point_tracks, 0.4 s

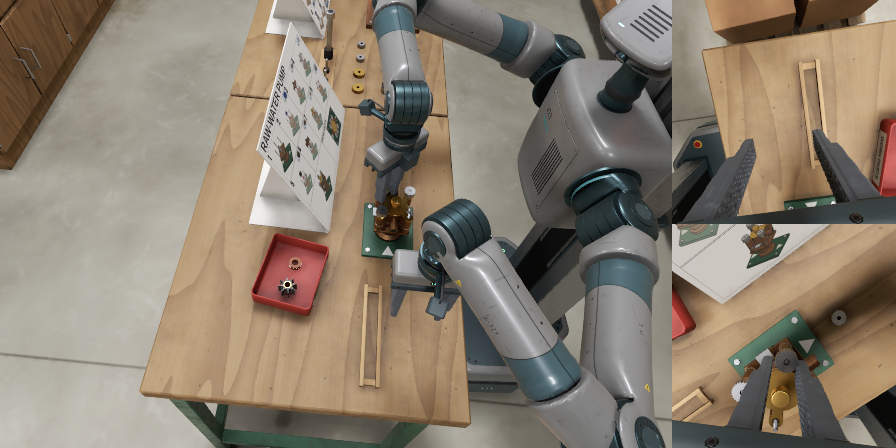R 111 -70 1038, -6 55 84, 76 -52 39, 27. L 143 153 838, -6 55 83, -100 -10 -1, 67. Base. Camera 944, 6 -55 -83
0: (394.3, 154.8, 0.937)
1: (377.7, 196.4, 1.028)
2: (393.0, 185.9, 1.047)
10: (430.6, 278.1, 0.738)
11: (391.0, 306.5, 0.837)
12: (439.5, 311.2, 0.838)
base: (0.000, 0.000, 0.000)

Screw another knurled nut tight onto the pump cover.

0: (382.8, 145.6, 0.951)
1: (367.5, 187.8, 1.041)
2: (382.7, 177.7, 1.060)
10: (430.3, 278.5, 0.738)
11: (390.8, 306.8, 0.838)
12: (439.2, 311.5, 0.838)
base: (0.000, 0.001, 0.002)
